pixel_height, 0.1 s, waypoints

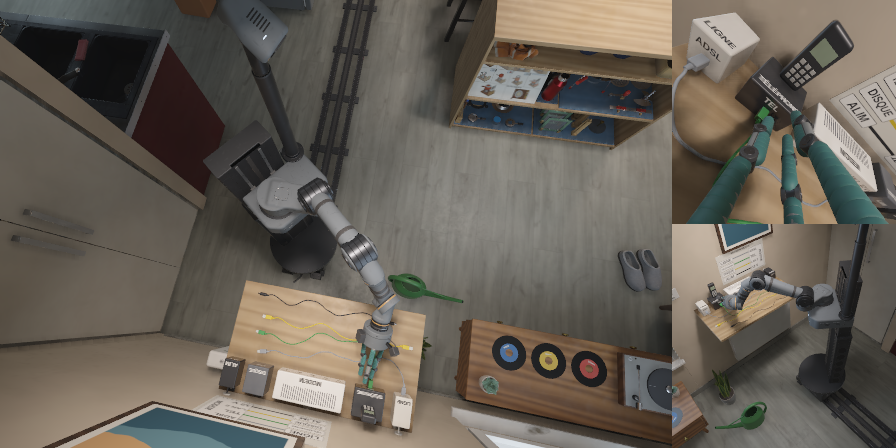R 34 1286 -206, -23 48 -85, -13 -88 -46, 30. Base. Camera 1368, -5 96 26, 100 6 0

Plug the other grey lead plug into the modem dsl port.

R340365099500532500500 B500500500
